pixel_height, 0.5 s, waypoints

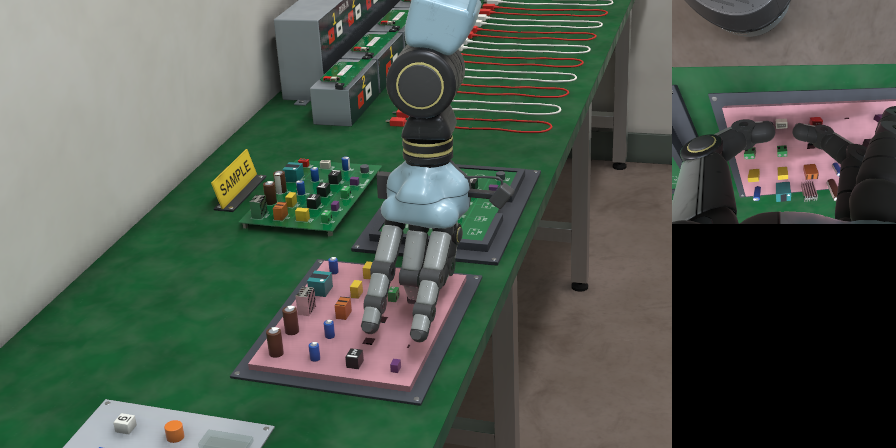R 57 717 1211, -3 100 -7, -40 -8 -91, 21, tips 0 -23 157, 30 125 157, 0 21 160, -30 125 157. Camera 736, -4 45 89, 100 9 0

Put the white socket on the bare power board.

R430300005500500500501t500500500i500500500m500499500r500501500
